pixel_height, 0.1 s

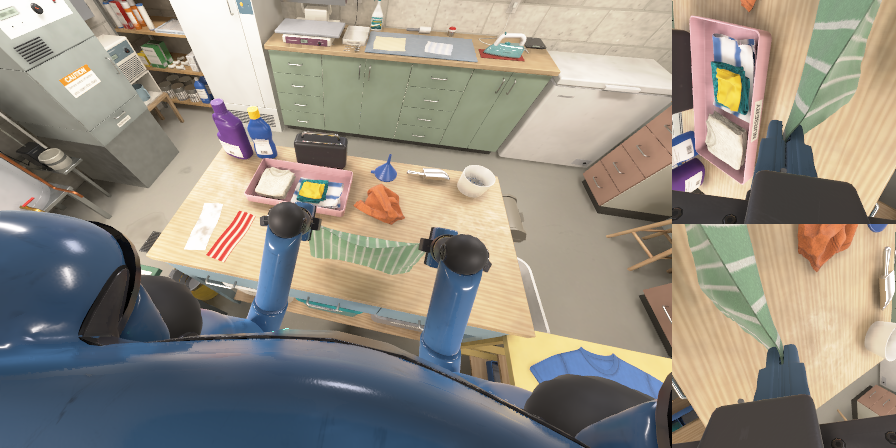R 264 575 286, 12 85 51, 20 -52 83, 2. L -76 577 365, 11 85 51, -19 52 -83, 5. Base. Camera 851, 0 85 53, 100 0 0

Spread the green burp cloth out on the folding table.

R427244276500500500498 L310221274500500500495 B500500500
